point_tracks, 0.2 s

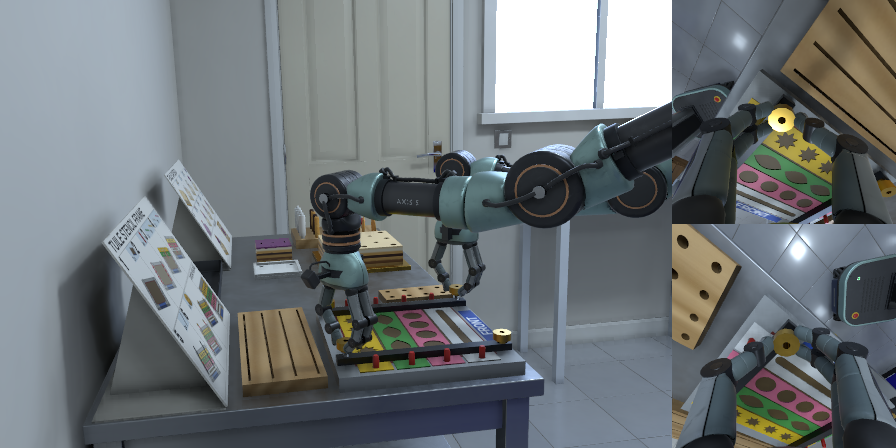R 240 123 1295, 3 98 20, 78 10 -61, 21, tips 0 -19 145, 12 19 147, -12 19 147. L 14 184 1034, 3 98 20, -69 -12 71, 20, tips 0 19 145, 12 -19 147, -12 -19 146. Base. Camera 450, -3 -98 -20
0: (455.1, 225.7, 1.271)
1: (445.7, 282.7, 1.307)
2: (463.9, 285.9, 1.282)
3: (0.000, -0.019, 0.145)
4: (0.012, 0.019, 0.147)
5: (-0.012, 0.019, 0.147)
10: (341.3, 265.4, 1.010)
11: (335.0, 334.8, 1.048)
12: (352.7, 341.0, 1.019)
13: (0.000, 0.019, 0.145)
14: (0.012, -0.019, 0.147)
15: (-0.012, -0.019, 0.146)
base: (0.000, 0.000, 0.000)

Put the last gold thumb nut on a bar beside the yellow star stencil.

0: (455.0, 228.7, 1.273)
1: (448.7, 286.1, 1.304)
2: (460.4, 288.2, 1.288)
3: (0.000, -0.004, 0.140)
4: (0.012, 0.007, 0.143)
5: (-0.012, 0.008, 0.142)
10: (341.4, 268.9, 1.011)
11: (338.3, 339.2, 1.044)
12: (349.5, 343.1, 1.026)
13: (0.000, 0.005, 0.140)
14: (0.012, -0.008, 0.143)
15: (-0.012, -0.009, 0.143)
